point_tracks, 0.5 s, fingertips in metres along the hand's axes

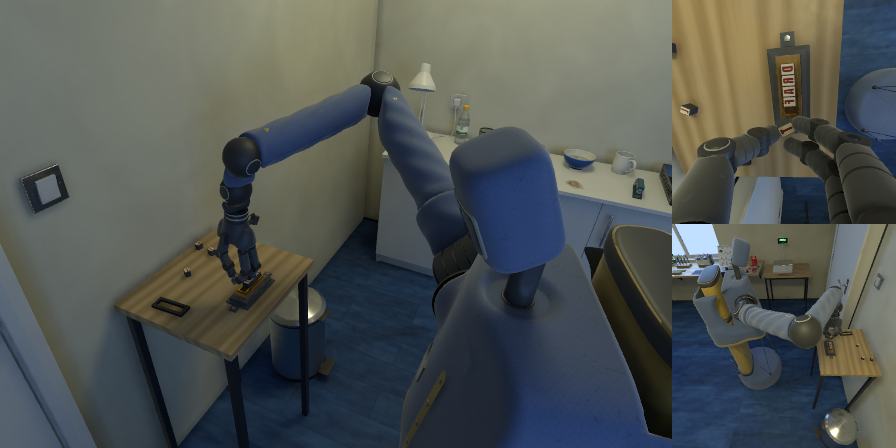R -272 136 1191, -12 84 53, 83 38 -41, 8, tips 0 -16 175, 15 19 177, -15 10 175. Base. Camera 1658, 2 -84 -54
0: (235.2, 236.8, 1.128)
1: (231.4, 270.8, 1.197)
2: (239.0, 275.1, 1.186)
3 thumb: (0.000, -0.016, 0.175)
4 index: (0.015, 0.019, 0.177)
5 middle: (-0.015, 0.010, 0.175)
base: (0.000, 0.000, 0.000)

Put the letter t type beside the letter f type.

0: (233.8, 241.7, 1.159)
1: (236.4, 278.2, 1.219)
2: (239.8, 281.3, 1.205)
3 thumb: (0.000, -0.010, 0.173)
4 index: (0.015, 0.009, 0.174)
